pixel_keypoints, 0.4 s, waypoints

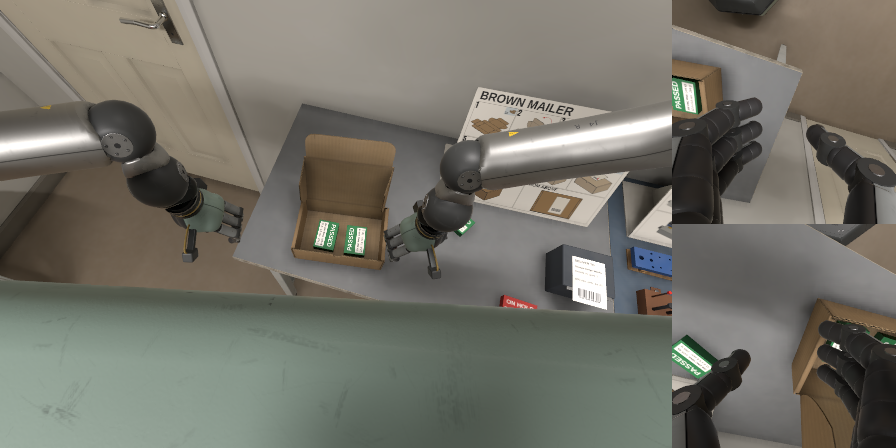R 173 48 728, -2 32 95, -98 17 -8, 61, tips 0 -40 145, 23 39 147, 0 38 147, -23 39 147. L -248 8 672, 2 30 95, -100 -4 3, 40, tips 0 30 145, 23 -28 146, 0 -28 147, -23 -28 146. Base. Head 3 66. Camera 822, 0 -41 -91

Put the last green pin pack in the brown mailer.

R647456585636473579610499563t500500500i500500500m500500500r500500500 L358475501370504501395505501t500500500i500500500m500500500r500500500 B500500500 E499499
